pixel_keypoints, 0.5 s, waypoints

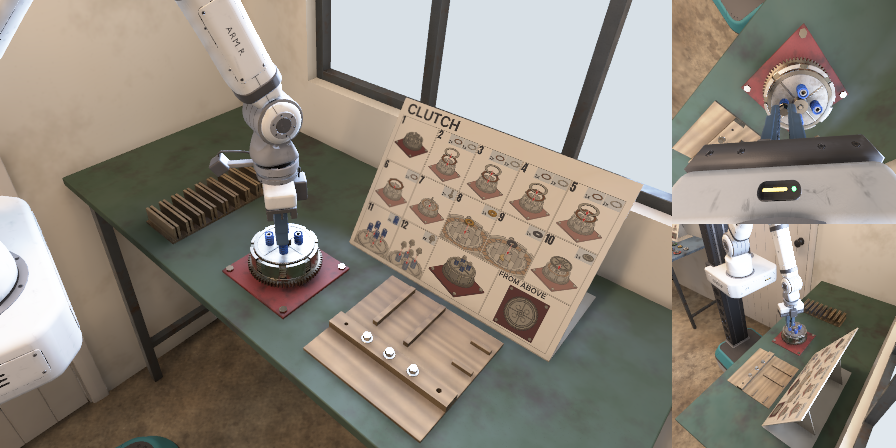R -93 18 879, -1 78 62, -18 -61 77, 11. Camera 672, 1 -78 -62

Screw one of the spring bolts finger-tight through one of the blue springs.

R442426500441517508451511492
